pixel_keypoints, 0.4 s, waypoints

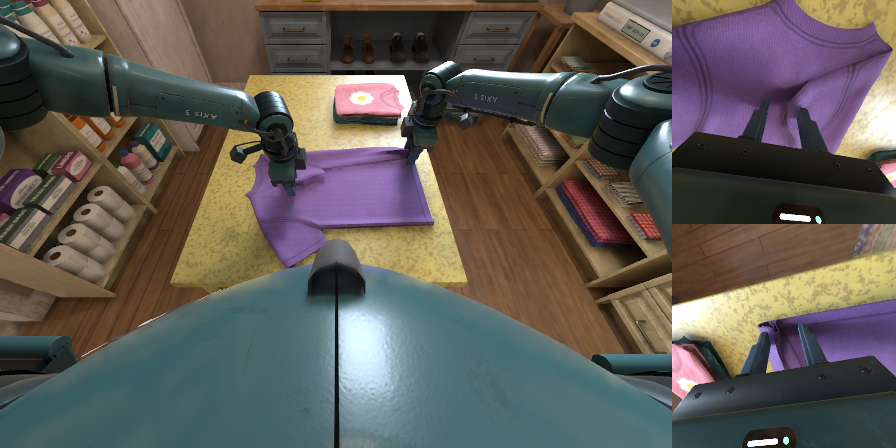R 200 -191 673, -1 37 93, 0 93 -37, 40. L -109 -101 613, 0 38 93, 1 -93 38, 40. Base. Head 0 56. Camera 1280, 0 -56 -83

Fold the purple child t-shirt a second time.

R600329372580379392585408379 L438382357452428382449461367 B500500500
